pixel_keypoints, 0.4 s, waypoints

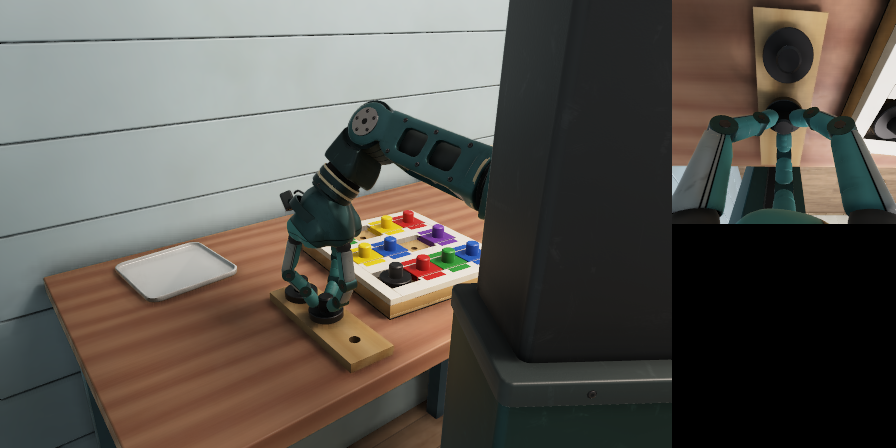R -15 103 721, 0 93 37, 99 -5 12, 16, tips 0 -16 151, 14 8 151, -15 8 151. Base. Camera 411, 0 -93 -37

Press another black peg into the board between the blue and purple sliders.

R498454511482574510514571511t500531480i464479469m537479468 B500500500
